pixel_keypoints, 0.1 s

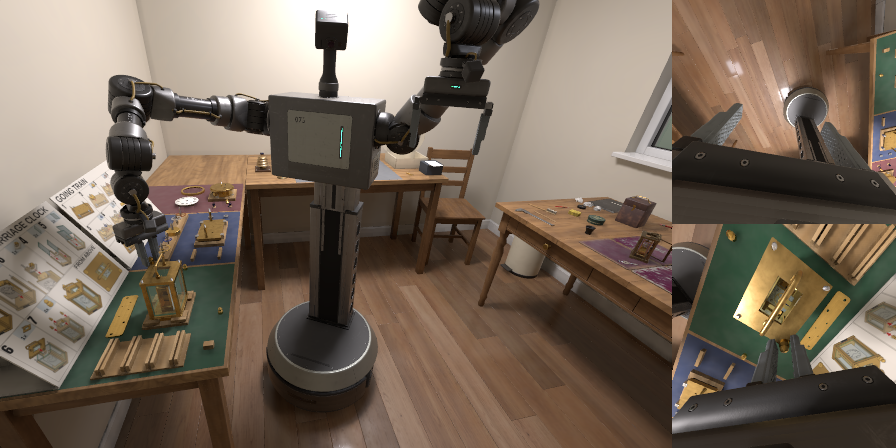R -501 95 848, -3 89 46, -51 38 -77, 19. L 215 -159 625, -5 89 46, -95 -18 25, 110. Base. Camera 647, 5 -89 -46

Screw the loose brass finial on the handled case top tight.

R304492501319545503311557498 L619281500 B500500500
